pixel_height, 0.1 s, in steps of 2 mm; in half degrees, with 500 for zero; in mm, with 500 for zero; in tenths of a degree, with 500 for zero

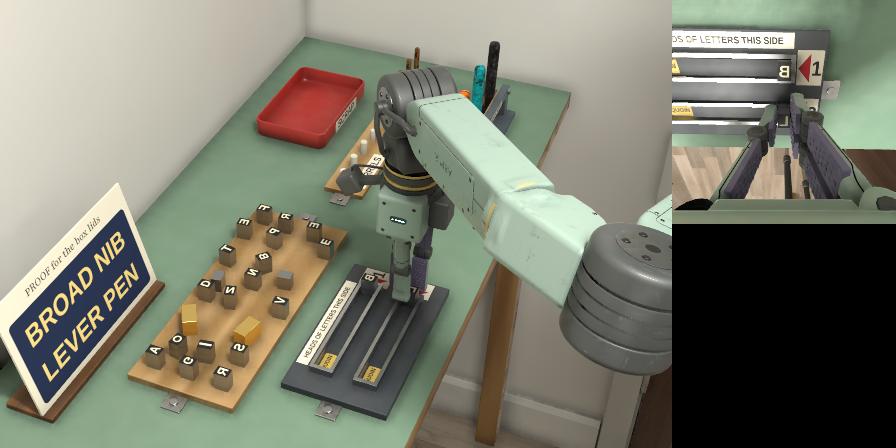R 89 842 961, 0 100 0, 37 0 93, 13. Base. Camera 1685, 1 62 79, 100 -1 0

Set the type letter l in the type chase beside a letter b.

R404280422501500500514 B500500500
